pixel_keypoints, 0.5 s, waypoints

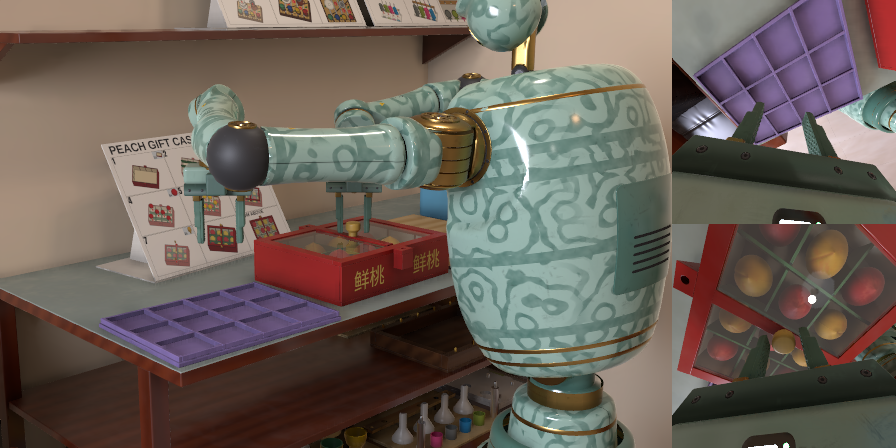R 35 4 1845, 0 98 22, 100 0 1, 42. L -196 19 1548, 0 97 23, 100 -1 1, 54. Base. Camera 523, 0 -97 -22

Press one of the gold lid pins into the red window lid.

R518388497504477497530477497 L382412500 B500500500
